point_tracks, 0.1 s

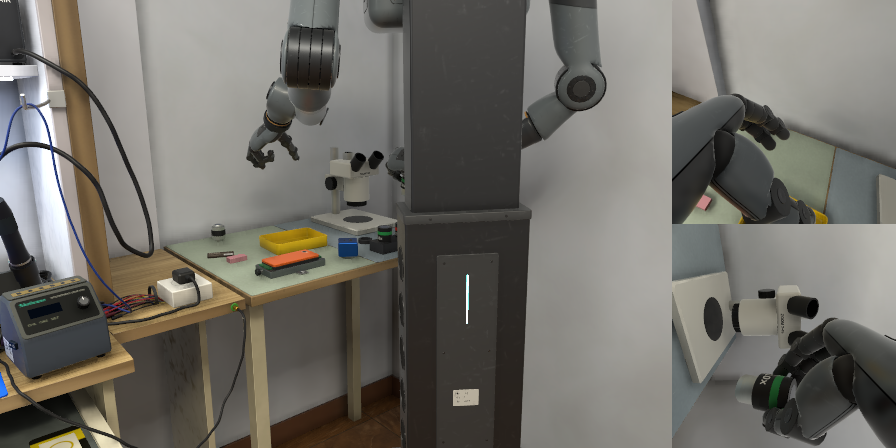R 193 -122 1520, 37 38 85, -75 -41 51, 29, tips 16 22 124, 25 68 125, 6 67 125, -13 41 58. L -147 -166 1438, 32 59 74, 94 -12 -32, 74, tips 17 -2 124, 28 -92 125, 6 -92 125, -13 -40 67. Base. Camera 1178, -2 -97 -24
0: (394.5, 155.8, 1.419)
1: (414.7, 180.9, 1.508)
2: (399.5, 174.0, 1.533)
3: (0.016, 0.022, 0.124)
4: (0.025, 0.068, 0.125)
5: (0.006, 0.067, 0.125)
6: (-0.013, 0.041, 0.058)
10: (256.9, 123.3, 1.349)
11: (294.0, 154.5, 1.423)
12: (260.4, 160.2, 1.452)
13: (0.017, -0.002, 0.124)
14: (0.028, -0.092, 0.125)
15: (0.006, -0.092, 0.125)
16: (-0.013, -0.040, 0.067)
base: (0.000, 0.000, 0.000)

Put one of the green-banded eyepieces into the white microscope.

0: (392.1, 143.4, 1.427)
1: (407.0, 165.1, 1.528)
2: (397.1, 158.8, 1.543)
3: (0.019, 0.043, 0.118)
4: (0.025, 0.056, 0.122)
5: (0.006, 0.059, 0.122)
6: (-0.013, 0.041, 0.057)
10: (257.0, 123.2, 1.349)
11: (294.1, 154.4, 1.423)
12: (260.5, 160.2, 1.452)
15: (0.006, -0.091, 0.125)
